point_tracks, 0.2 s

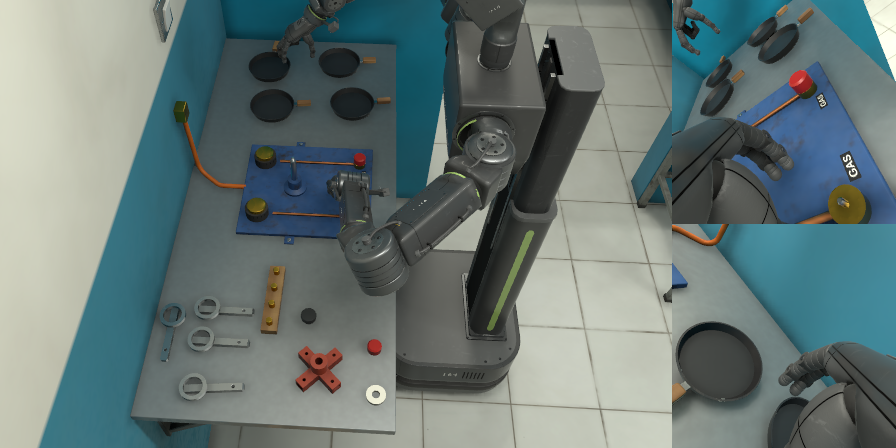R -107 -475 1791, 0 59 80, -98 16 -13, 68, tips 13 -1 105, 20 80 105, 5 80 105, -8 34 55, -18 33 50. L 27 -54 1558, 0 59 81, 21 79 -58, 46, tips 13 -10 104, 20 -69 105, 5 -69 105, -8 -33 55, -18 -32 50. Base. Camera 1279, 0 -59 -81
0: (295.2, 18.9, 1.694)
1: (312.4, 53.1, 1.796)
2: (281.8, 57.2, 1.785)
3: (0.013, -0.001, 0.105)
4: (0.020, 0.080, 0.105)
5: (0.005, 0.080, 0.105)
6: (-0.008, 0.034, 0.055)
7: (-0.018, 0.033, 0.050)
10: (346.4, 168.9, 1.461)
11: (348.8, 211.4, 1.539)
12: (342.9, 190.7, 1.577)
13: (0.013, -0.010, 0.104)
14: (0.020, -0.069, 0.105)
15: (0.005, -0.069, 0.105)
16: (-0.008, -0.033, 0.055)
17: (-0.018, -0.032, 0.050)
base: (0.000, 0.000, 0.000)

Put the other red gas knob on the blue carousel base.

0: (295.3, 19.0, 1.694)
1: (312.5, 53.1, 1.796)
2: (281.9, 57.2, 1.785)
3: (0.013, -0.001, 0.104)
5: (0.005, 0.079, 0.105)
7: (-0.017, 0.033, 0.051)
10: (343.1, 190.7, 1.424)
11: (345.8, 233.4, 1.501)
12: (339.9, 211.6, 1.540)
15: (0.005, -0.070, 0.106)
16: (-0.008, -0.034, 0.055)
17: (-0.017, -0.032, 0.050)
